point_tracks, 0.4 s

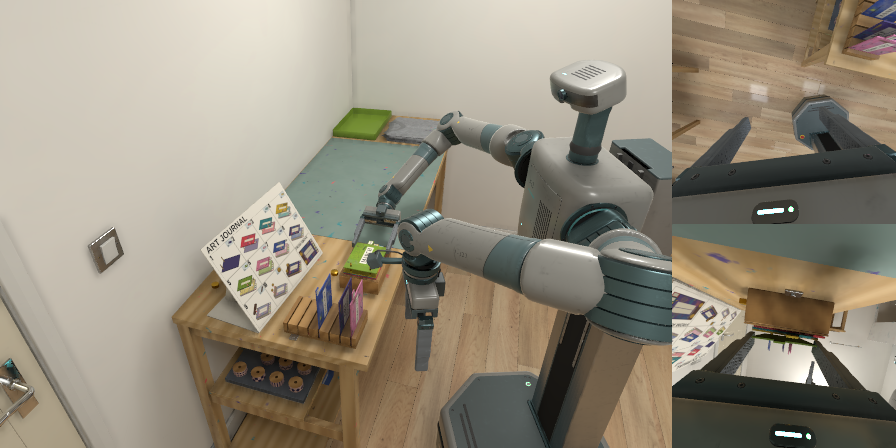R 119 74 1590, -32 70 -64, 94 16 -29, 107. L 163 232 959, 4 84 55, -1 -55 84, 128. Base. Camera 1013, -4 -84 -55
0: (379.4, 220.2, 1.666)
1: (352.3, 241.7, 1.608)
2: (388.6, 248.3, 1.571)
10: (417.9, 292.2, 0.894)
11: (409.7, 311.2, 1.021)
12: (420.9, 365.8, 0.897)
base: (0.000, 0.000, 0.000)

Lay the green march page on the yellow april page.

0: (379.0, 218.4, 1.660)
1: (349.1, 241.0, 1.611)
2: (391.4, 248.7, 1.568)
10: (417.9, 292.3, 0.894)
11: (409.6, 311.2, 1.021)
12: (420.7, 365.9, 0.898)
